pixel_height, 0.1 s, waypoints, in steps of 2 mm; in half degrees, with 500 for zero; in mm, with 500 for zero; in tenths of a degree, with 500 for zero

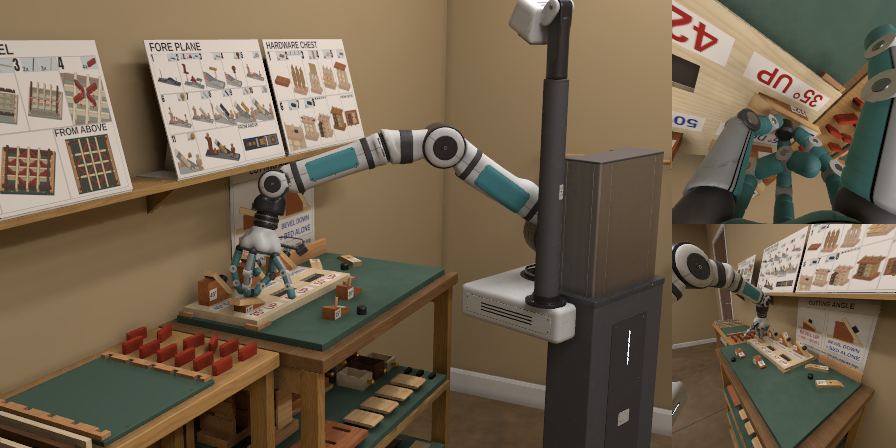R -204 573 1881, -22 95 -24, -73 -32 -61, 20, tips 0 -16 146, 109 -35 131, 11 15 148, -11 16 148, 20 6 93. Base. Camera 1473, 0 22 98, 100 0 0

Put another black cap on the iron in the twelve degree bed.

R249289450500500500486t500499497i502499498m501500499r499500499l500500500 B500500500
